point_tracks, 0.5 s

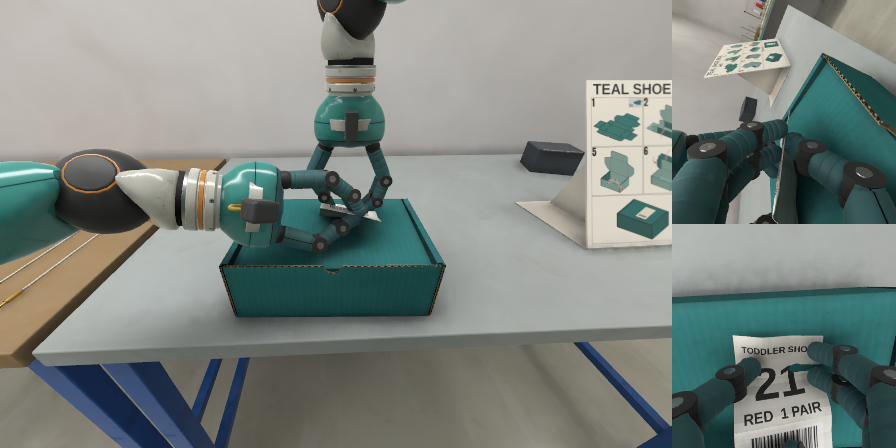R 18 -32 379, 1 85 52, 100 -1 0, 36, tips 0 -27 145, 12 26 147, -12 26 146. L 18 -13 309, 92 6 40, -13 98 15, 0, tips 0 7 145, 12 -5 146, -12 -8 146. Base. Head 0 32. Camera 1061, 0 -85 -52
0: (348.6, 116.8, 0.316)
1: (328.3, 201.9, 0.379)
2: (365.4, 201.6, 0.379)
3: (0.000, -0.027, 0.145)
4: (0.012, 0.026, 0.147)
5: (-0.012, 0.026, 0.146)
10: (247.4, 203.5, 0.261)
11: (348.5, 220.3, 0.311)
12: (350.8, 204.3, 0.308)
13: (0.000, 0.007, 0.145)
14: (0.012, -0.005, 0.146)
15: (-0.012, -0.008, 0.146)
base: (0.000, 0.000, 0.000)
head: (0.000, 0.551)

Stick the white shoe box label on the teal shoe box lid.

0: (348.3, 124.9, 0.322)
1: (328.0, 207.6, 0.384)
2: (365.1, 207.2, 0.385)
5: (-0.012, 0.026, 0.147)
10: (247.5, 203.4, 0.262)
11: (348.6, 220.2, 0.311)
12: (350.9, 204.3, 0.308)
13: (0.000, 0.003, 0.143)
14: (0.012, -0.001, 0.143)
15: (-0.012, -0.005, 0.145)
